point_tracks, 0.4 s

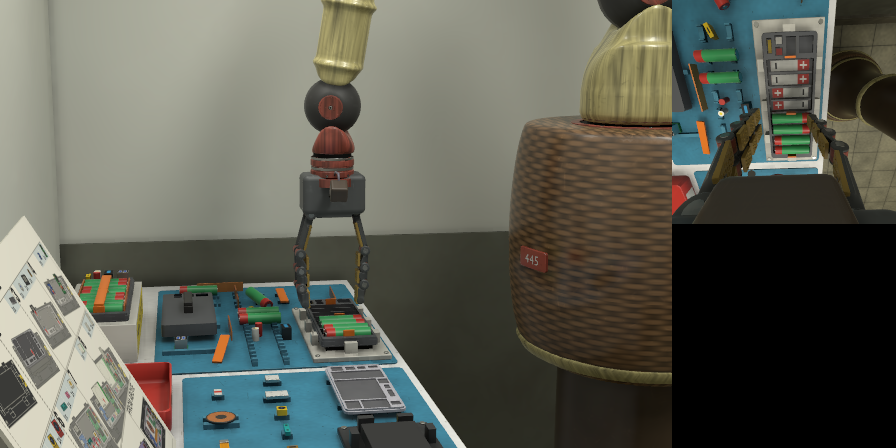R -6 101 1492, 0 98 18, 99 -2 16, 70. Base. Camera 1270, 0 -98 -18
0: (331.1, 211.7, 1.470)
1: (300.9, 291.7, 1.485)
2: (360.4, 289.6, 1.499)
base: (0.000, 0.000, 0.000)

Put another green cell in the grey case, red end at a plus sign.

0: (269.7, 207.2, 1.510)
1: (241.1, 285.3, 1.525)
2: (299.6, 283.1, 1.539)
